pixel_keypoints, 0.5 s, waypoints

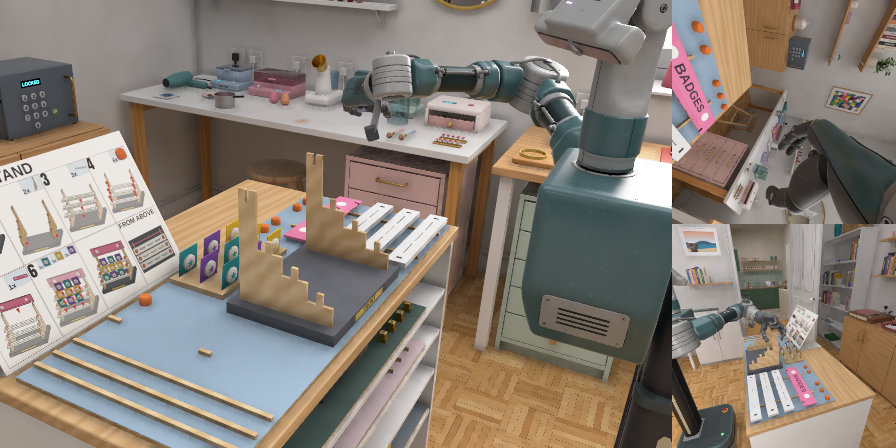R 78 -241 1365, 38 16 91, -88 -24 41, 51, tips 15 14 124, 24 79 125, 6 80 125, -10 40 66, -21 40 59. Base. Camera 624, 4 -91 -40

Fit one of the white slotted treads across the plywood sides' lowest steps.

R557352537579422517546413518t500500500i500500500m500500500r500500500l500500500 B500500500
